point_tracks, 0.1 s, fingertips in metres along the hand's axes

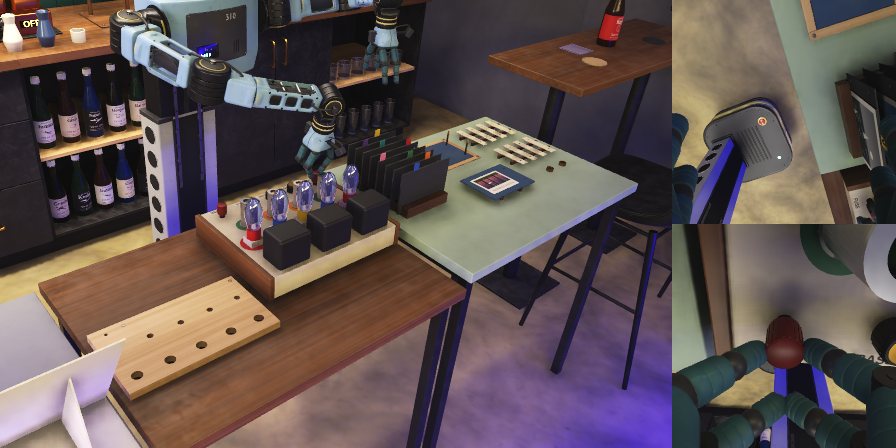R -67 -154 1787, -23 72 65, -69 35 -63, 18, tips 18 -17 130, 19 18 131, -19 6 127, -19 -6 127. L 133 -451 1919, -7 84 54, 38 52 -76, 112, tips 19 66 131, 19 -66 131, -19 -66 131, -19 66 131. Base. Camera 952, 7 -84 -54
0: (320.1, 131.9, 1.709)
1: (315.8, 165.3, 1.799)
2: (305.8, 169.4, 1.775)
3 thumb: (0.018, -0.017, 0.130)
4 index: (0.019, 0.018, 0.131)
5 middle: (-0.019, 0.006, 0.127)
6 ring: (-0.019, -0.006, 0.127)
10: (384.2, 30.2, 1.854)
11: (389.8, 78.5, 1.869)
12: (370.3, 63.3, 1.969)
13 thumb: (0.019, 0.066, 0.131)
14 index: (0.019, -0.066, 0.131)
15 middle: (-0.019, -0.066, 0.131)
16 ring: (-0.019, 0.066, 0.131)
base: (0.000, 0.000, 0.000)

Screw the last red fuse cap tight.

0: (320.0, 131.0, 1.708)
1: (316.0, 164.2, 1.800)
2: (304.5, 169.1, 1.771)
3 thumb: (0.018, -0.022, 0.130)
4 index: (0.019, 0.022, 0.131)
5 middle: (-0.019, 0.013, 0.127)
6 ring: (-0.019, -0.012, 0.127)
10: (384.1, 30.2, 1.854)
11: (389.7, 78.5, 1.869)
12: (370.3, 63.3, 1.969)
